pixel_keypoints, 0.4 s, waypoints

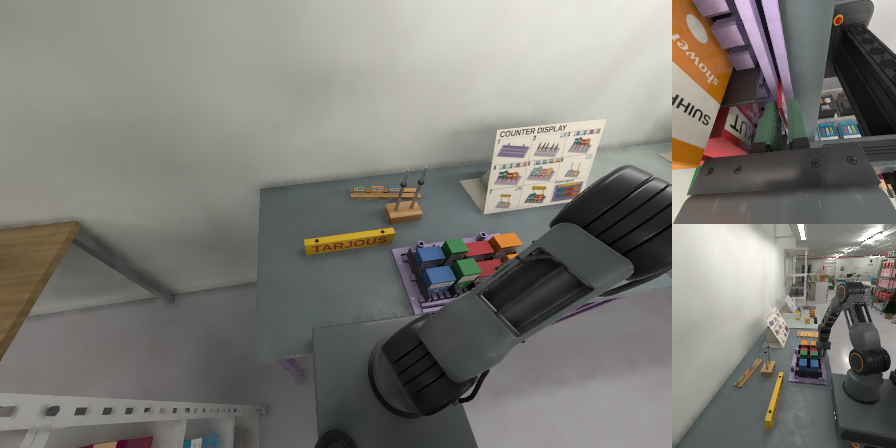R 454 190 678, -26 62 74, 17 79 -59, 12. Base. Camera 709, 0 -61 -79

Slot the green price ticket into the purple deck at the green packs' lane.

R710553427665579438672596436 B500500500
